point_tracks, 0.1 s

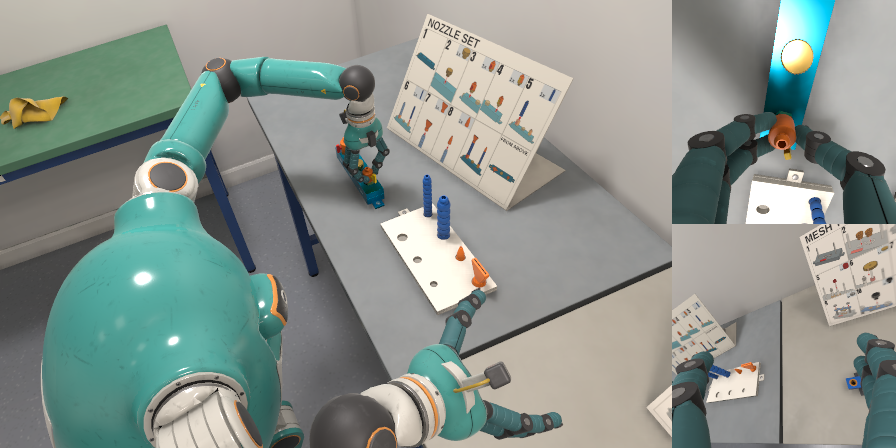R 190 150 595, 75 -11 65, 40 86 -31, 126, tips 0 -75 146, 12 74 147, -12 74 147. L 74 -119 1237, 14 68 72, 86 -44 25, 13, tips 0 16 145, 12 -15 147, -12 -13 147. Base. Camera 885, -14 -68 -72
0: (438.8, 393.7, 0.516)
1: (474.7, 299.0, 0.617)
2: (540.7, 423.4, 0.572)
3: (0.000, -0.075, 0.146)
4: (0.012, 0.074, 0.147)
5: (-0.012, 0.074, 0.147)
10: (361.9, 129.1, 1.151)
11: (373.4, 168.1, 1.241)
12: (361.2, 174.1, 1.233)
13: (0.000, 0.016, 0.145)
14: (0.012, -0.015, 0.147)
15: (-0.012, -0.013, 0.147)
base: (0.000, 0.000, 0.000)

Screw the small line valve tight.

0: (439.0, 393.9, 0.516)
1: (474.9, 299.1, 0.617)
2: (540.9, 423.6, 0.572)
10: (362.0, 129.4, 1.150)
11: (372.1, 170.6, 1.236)
12: (363.4, 171.8, 1.237)
13: (0.000, -0.007, 0.134)
14: (0.012, 0.005, 0.139)
15: (-0.012, 0.004, 0.139)
